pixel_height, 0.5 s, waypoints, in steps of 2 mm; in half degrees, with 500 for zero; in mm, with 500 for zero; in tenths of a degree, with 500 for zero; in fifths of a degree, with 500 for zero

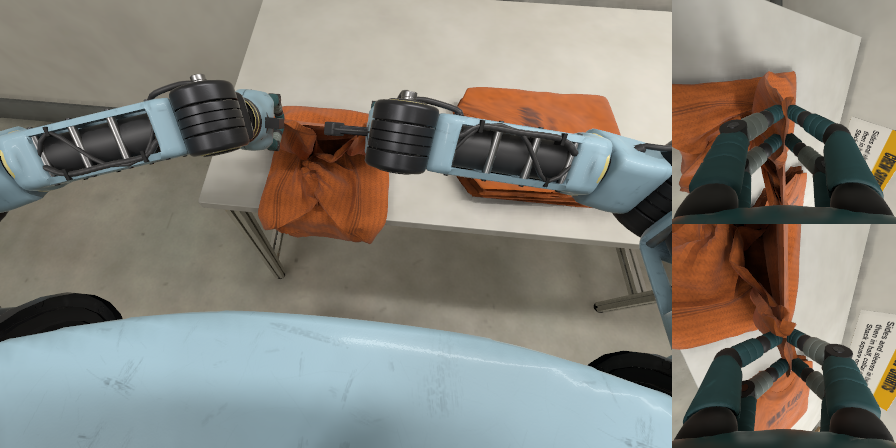R 83 423 360, 7 74 67, 7 -67 74, 1, tips 19 -8 129, 19 9 131, -19 14 130, -19 -2 130. L -118 422 382, 7 74 67, 8 -67 74, 0, tips 19 9 132, 19 -6 132, -19 -9 131, -19 7 132. Base. Head 6 66. Camera 1389, 0 92 40, 100 0 0

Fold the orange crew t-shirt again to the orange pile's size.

R383130483500500500499t500517491i500469480m500471484r500527481 L268120483t500477487i500533478m500530480r500467477 B460500499 E500500
